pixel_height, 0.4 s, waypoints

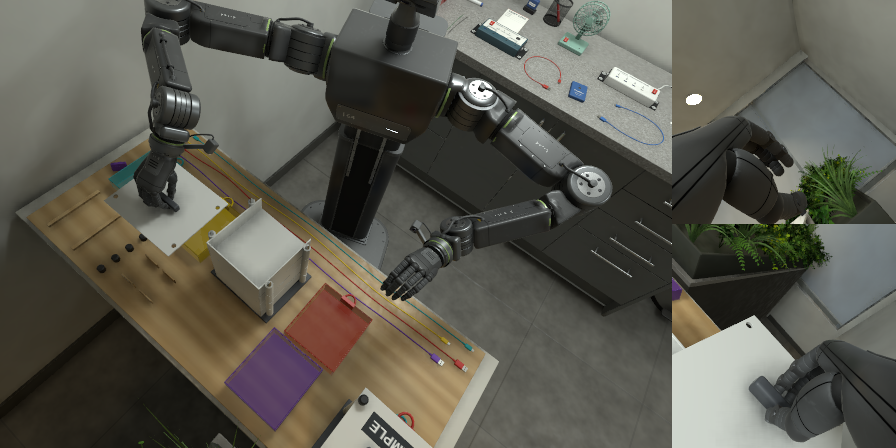R -257 748 474, 0 100 0, -49 0 -87, 8, tips 13 28 104, 18 49 105, 3 48 105, -11 46 102, -23 45 92. L 205 729 296, -64 50 -58, 38 86 34, 26, tips 13 -20 104, 17 -59 105, 3 -58 105, -10 -59 102, -23 -61 92. Base. Camera 1010, 12 85 51, 99 -14 0

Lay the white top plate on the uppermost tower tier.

R245224263499500500492t500533482i498478490m501490495r501494497l500500500 L388287281500500500501t500500500l500500500 B500500500
